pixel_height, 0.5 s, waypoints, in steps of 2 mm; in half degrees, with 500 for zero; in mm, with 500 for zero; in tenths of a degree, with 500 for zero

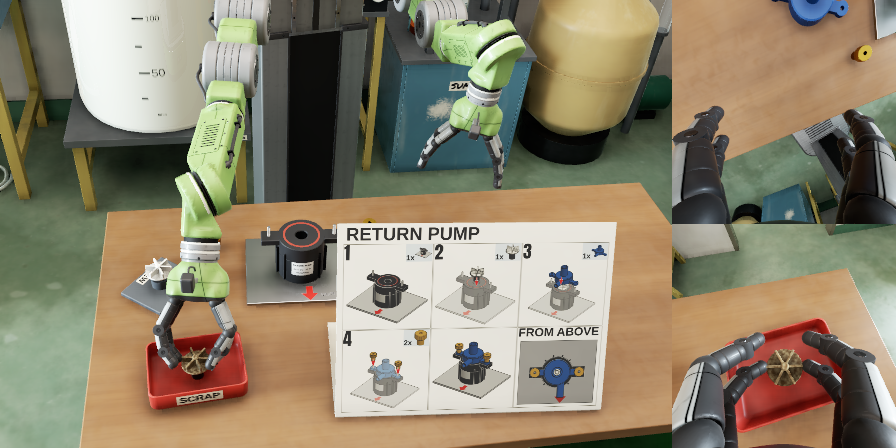R -170 913 728, -2 76 -64, -100 0 3, 40, tips 18 -28 146, 18 28 147, -18 29 147, -18 -28 146. L 286 847 1158, -10 99 -6, -96 -8 26, 126, tips 18 74 147, 18 -74 147, -18 -74 147, -18 74 147. Base. Camera 1833, 3 65 76, 100 -5 0

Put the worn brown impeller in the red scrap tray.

R193357460500500500516t500492501i500508500m500505499r500495500 L460167493 B500500500
